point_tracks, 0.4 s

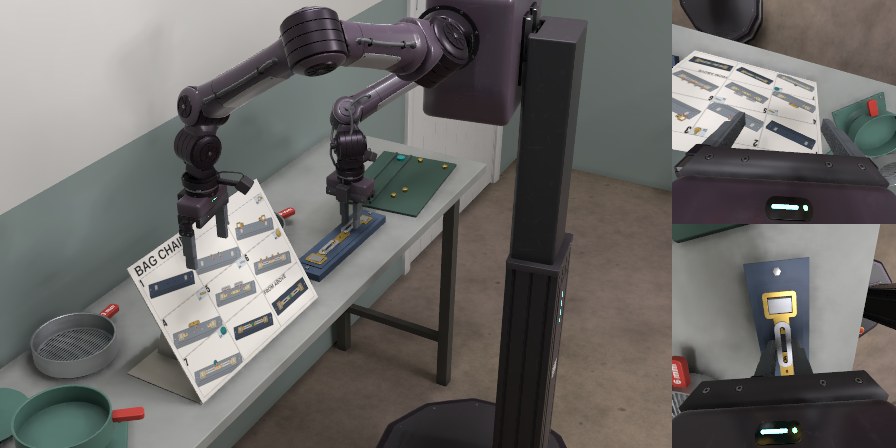R 36 -6 2443, 2 87 50, 86 24 -45, 21. L -242 43 1879, 2 87 50, -38 47 -80, 110. Base. Camera 1259, -2 -87 -50
0: (349.3, 177.0, 2.383)
1: (342.7, 218.6, 2.452)
2: (357.1, 222.6, 2.433)
10: (201.0, 189.6, 1.819)
11: (189.6, 263.1, 1.827)
12: (222.5, 229.4, 1.931)
base: (0.000, 0.000, 0.000)

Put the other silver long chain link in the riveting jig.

0: (349.2, 179.8, 2.387)
1: (346.2, 222.2, 2.451)
2: (353.2, 224.2, 2.442)
10: (201.1, 189.6, 1.819)
11: (189.6, 263.0, 1.827)
12: (222.6, 229.4, 1.931)
